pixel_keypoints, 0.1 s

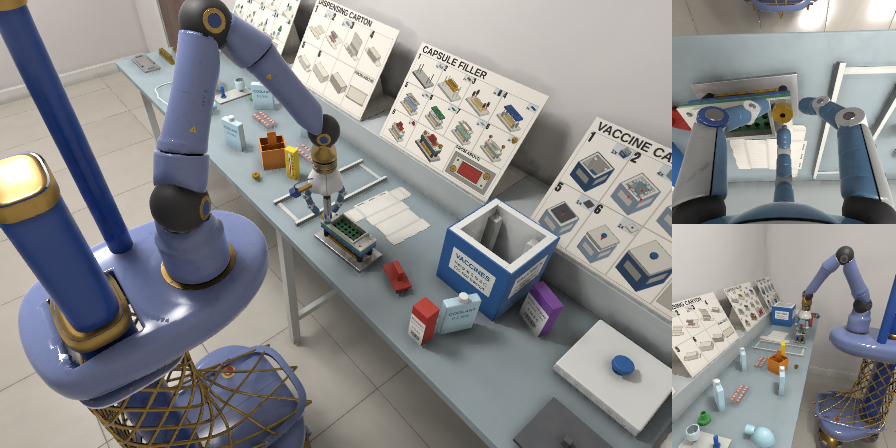R -26 -31 1197, 0 71 70, -12 -70 71, 39, tips 0 -27 147, 23 14 147, -24 14 146. Base. Camera 906, 0 -72 -69

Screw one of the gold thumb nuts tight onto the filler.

R488428499490492502489472497t500506500i495496499m505498500
